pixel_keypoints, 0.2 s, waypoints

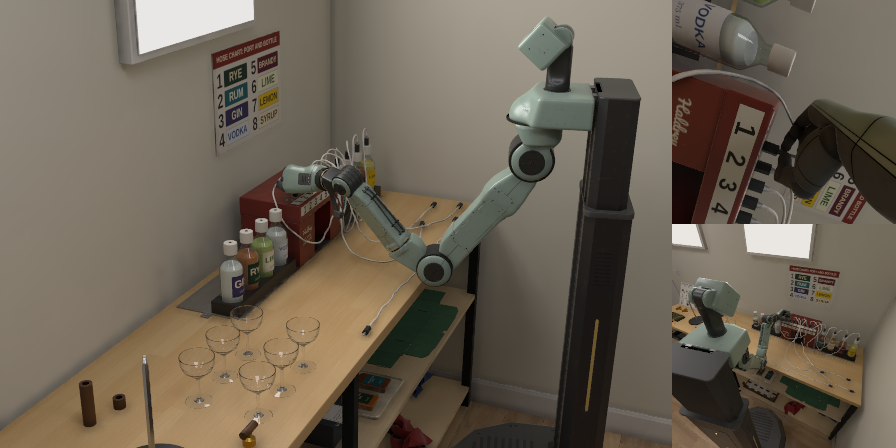R -125 -121 2739, -15 -7 99, -99 -5 -15, 0, tips 21 44 128, 25 64 130, 8 53 78, -13 50 70. Base. Camera 1125, 0 -93 -37

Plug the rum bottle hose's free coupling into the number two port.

R462440500462438500453438500t501493500i498512500m500499511r500499507 B500500500
